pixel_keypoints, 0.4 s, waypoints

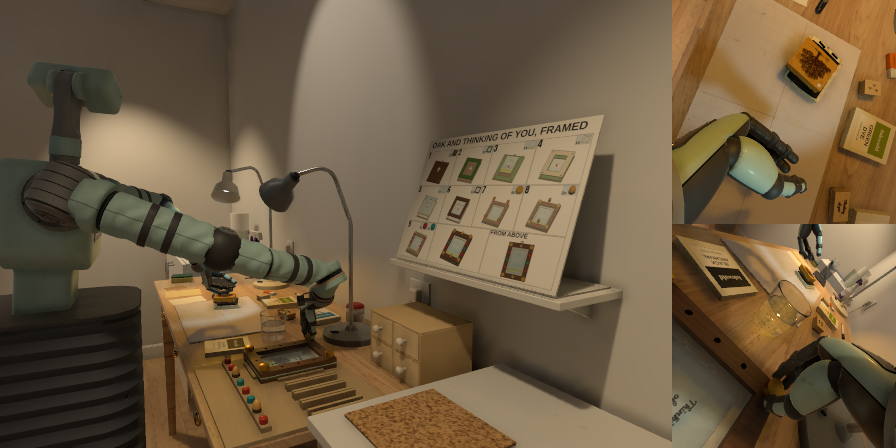R -72 298 1135, 1 100 8, -46 -7 88, 18, tips 13 22 104, 18 53 106, 3 52 106. L -355 212 1411, 88 39 27, 46 -83 -31, 13, tips 10 -16 105, 17 -43 105, 3 -42 105. Base. Camera 445, -1 -100 -9

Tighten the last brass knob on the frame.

R472600500474667507471663493t502515496i499488496m501496498 L360574500395589501393597499t500500500i500501500m500501500 B500500500
